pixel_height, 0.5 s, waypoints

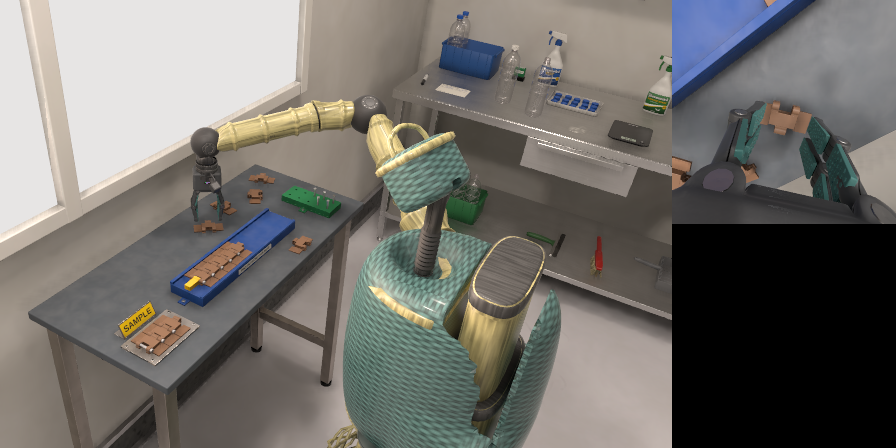R -298 1038 1589, -1 100 -1, -98 -1 -21, 56. Base. Camera 1100, 5 55 83, 100 -9 0

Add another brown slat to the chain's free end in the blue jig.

R206213054501496500500 B500500500
